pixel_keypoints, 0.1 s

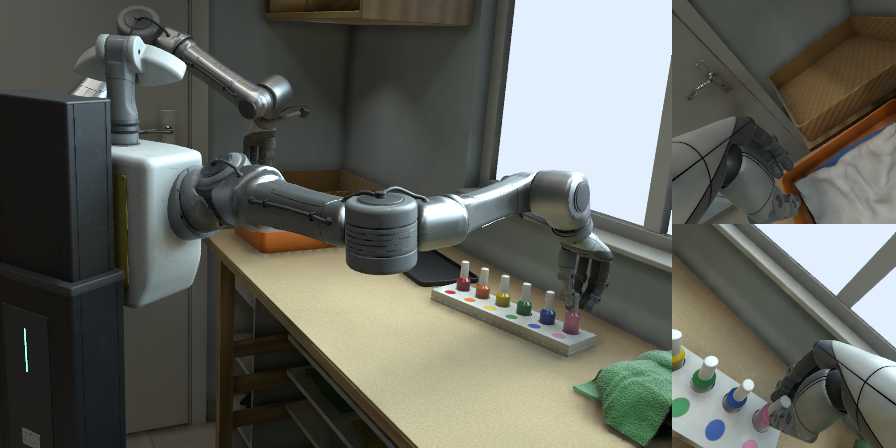R 429 136 1287, -5 97 25, 79 -11 60, 8, tips 16 37 135, 25 61 137, 7 60 135, -11 53 132. L -186 -124 1838, 0 99 16, 46 14 -88, 28, tips 15 -28 134, 25 -72 135, 6 -73 136, -11 -73 131. Base. Camera 517, 5 -97 -25

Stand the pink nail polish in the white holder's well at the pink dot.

R745519501733617503740614499t498510497i499491496m500499499r500500500 L426356500430427502425425498t500500500i500500500m500500500r500500500 B500500500
